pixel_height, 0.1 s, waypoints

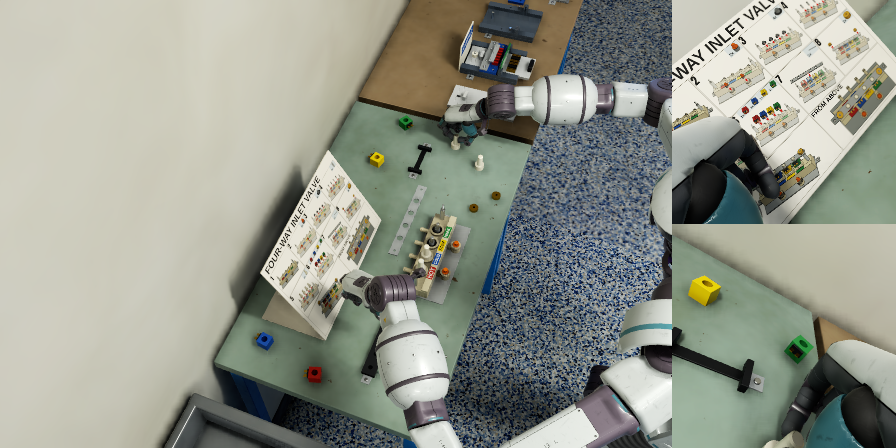R 256 1741 1535, -2 100 2, -80 -3 60, 2, tips 24 41 132, 27 73 135, 9 54 91. L -44 1639 902, 0 100 0, 73 0 -69, 27, tips 24 -25 133, 25 -92 135, 8 -54 93. Base. Camera 1772, -6 82 58, 100 7 0

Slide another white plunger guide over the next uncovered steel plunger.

R455138031501500500498t501504498i501496498m500499497 L362304133500500500501t500500500i500501500m500500500 B499500500
